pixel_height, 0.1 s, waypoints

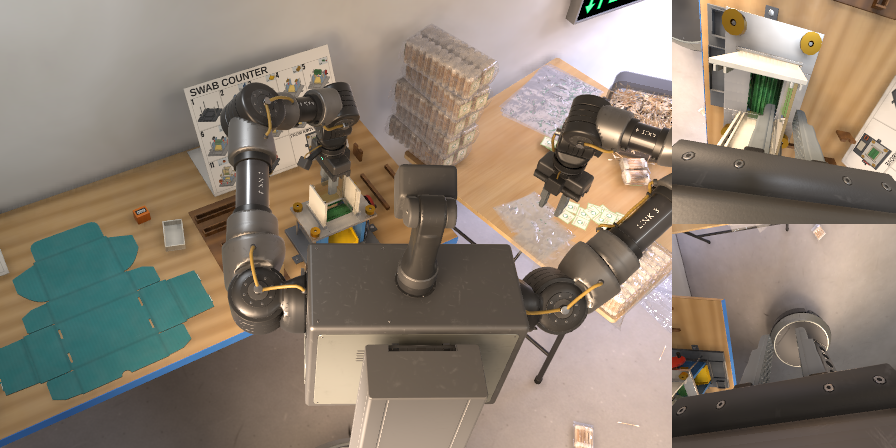R 544 1245 1110, 0 100 0, 73 0 -68, 29. L 57 1381 1273, 1 100 0, -50 1 87, 23. Base. Camera 1557, 4 77 64, 100 -5 0

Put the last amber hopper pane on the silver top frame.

R551205311 L328179197500500500500 B500500500
